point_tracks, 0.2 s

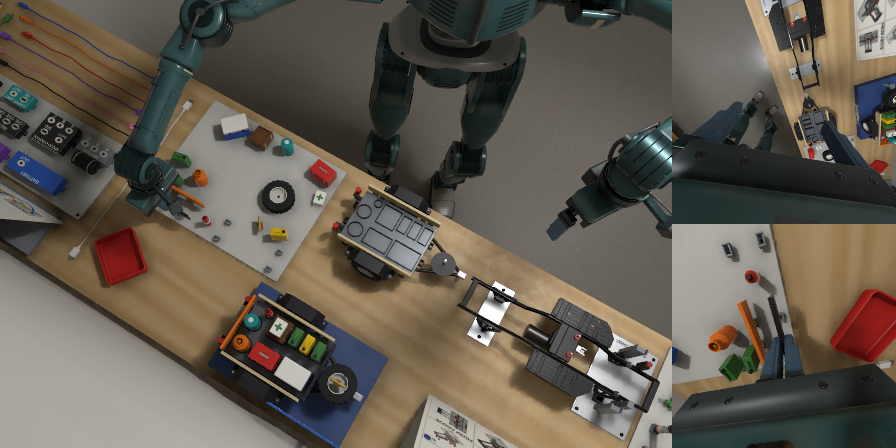R -378 -46 1332, 0 31 95, -52 81 -27, 5. L 396 -13 956, 1 32 95, -89 43 -14, 110. Base. Camera 2172, 0 -32 -95
0: (148.2, 181.7, 1.218)
1: (167.6, 197.6, 1.336)
2: (160.9, 206.7, 1.329)
10: (618.2, 186.2, 0.842)
11: (550.6, 232.9, 0.946)
12: (618.7, 197.5, 0.965)
base: (0.000, 0.000, 0.000)

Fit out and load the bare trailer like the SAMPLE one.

0: (149.2, 173.8, 1.170)
1: (168.6, 191.9, 1.287)
2: (162.8, 199.2, 1.282)
10: (618.2, 186.1, 0.842)
11: (550.7, 232.8, 0.946)
12: (618.8, 197.4, 0.965)
